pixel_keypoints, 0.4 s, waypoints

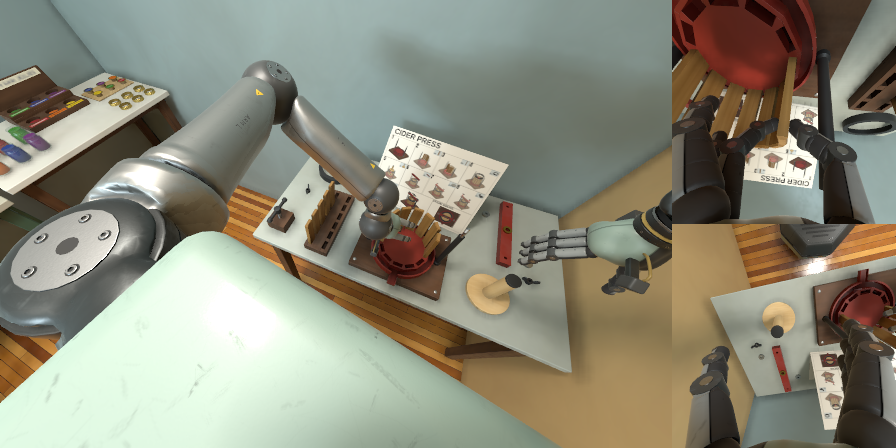R 466 90 450, -1 54 84, -85 -44 28, 126, tips 0 -75 145, 23 74 147, 0 74 147, -23 74 147. L 171 -1 740, 34 0 94, -88 -36 32, 7, tips 0 13 144, 23 -78 145, 0 -12 147, -23 -77 146. Base. Camera 800, 0 -53 -85

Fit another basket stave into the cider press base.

R796523501772594500690540502i500500500m500500500r500500500 L546498499546495502556501498t500504500i500500500m500498499r500500500 B500500500
